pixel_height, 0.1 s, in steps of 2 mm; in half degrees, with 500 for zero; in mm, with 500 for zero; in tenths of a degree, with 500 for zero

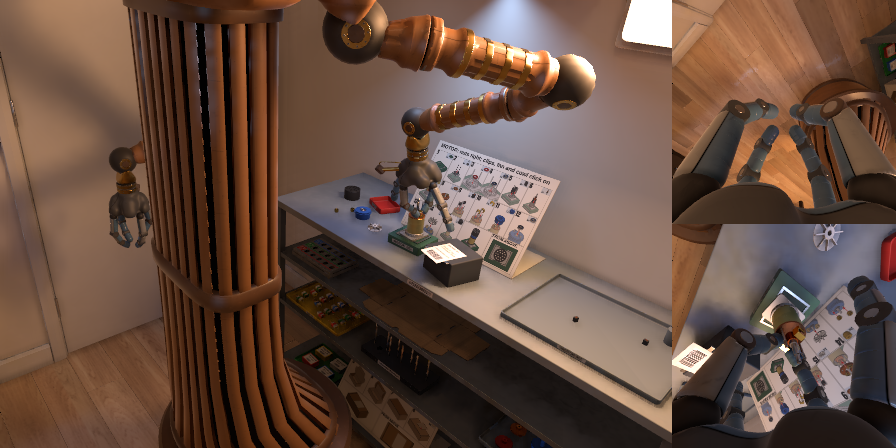R 285 665 1414, 17 98 12, 80 -21 56, 10, tips 0 -14 177, 116 0 177, 0 16 178, -123 0 174. L -628 887 1548, 0 100 0, 63 0 77, 30, tips 0 25 179, 24 0 179, 0 -25 179, -25 0 179. Base. Camera 1589, 2 45 89, 100 -5 0

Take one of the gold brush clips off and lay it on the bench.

R419208465498500503490t500518489i500500500m500471480r500500500 L133239351500500500501t500500501i500500500m500500500r500500500
